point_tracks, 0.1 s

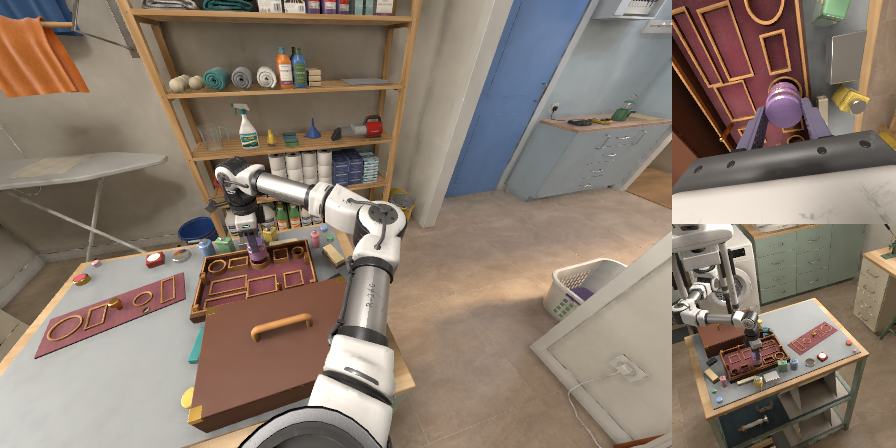R -242 55 669, -1 78 62, -28 -60 75, 47. Base. Camera 568, 0 -78 -62
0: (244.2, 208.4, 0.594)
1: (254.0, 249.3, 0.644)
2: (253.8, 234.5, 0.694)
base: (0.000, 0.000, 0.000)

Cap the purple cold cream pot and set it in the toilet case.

0: (244.6, 208.9, 0.596)
1: (254.4, 248.4, 0.649)
2: (254.2, 235.9, 0.692)
